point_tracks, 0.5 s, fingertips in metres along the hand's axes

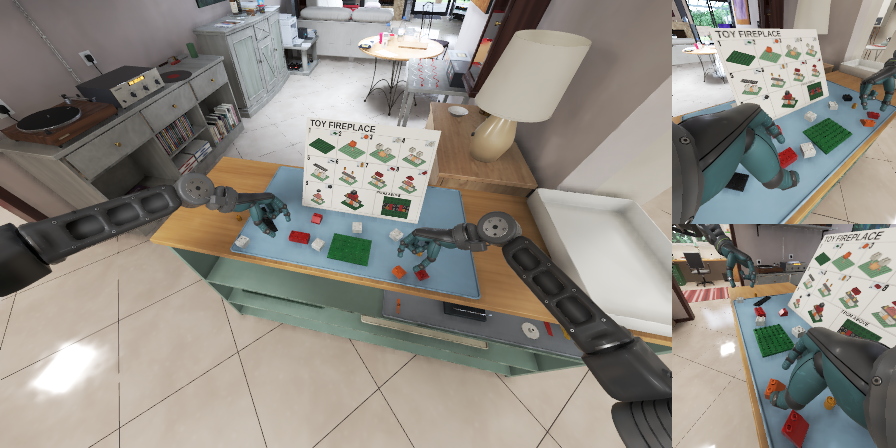R 203 101 623, -42 78 47, -61 -62 49, 25, tips 15 19 124, 15 74 125, 6 44 74, -10 40 66. L -159 4 634, 47 75 46, -53 66 -53, 32, tips 15 -14 124, 15 -79 125, 6 -44 74, -10 -40 66. Base. Camera 618, 0 -63 -78
0: (434.9, 226.0, 0.567)
1: (414.3, 265.1, 0.612)
2: (401.9, 253.8, 0.634)
3 thumb: (0.015, 0.019, 0.124)
4 index: (0.015, 0.074, 0.125)
5 middle: (0.006, 0.044, 0.074)
6 ring: (-0.010, 0.040, 0.066)
10: (251.3, 189.5, 0.578)
11: (272.4, 230.5, 0.620)
12: (284.7, 218.3, 0.647)
13 thumb: (0.015, -0.014, 0.124)
14 index: (0.015, -0.079, 0.125)
15 middle: (0.006, -0.044, 0.074)
16 ring: (-0.010, -0.040, 0.066)
base: (0.000, 0.000, 0.000)

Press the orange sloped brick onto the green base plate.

0: (427.5, 234.7, 0.590)
1: (408.2, 271.8, 0.635)
2: (396.5, 260.6, 0.658)
4 index: (0.015, 0.075, 0.125)
6 ring: (-0.009, 0.040, 0.066)
10: (251.3, 189.7, 0.578)
11: (272.4, 230.7, 0.620)
12: (284.8, 218.3, 0.648)
15 middle: (0.006, -0.044, 0.075)
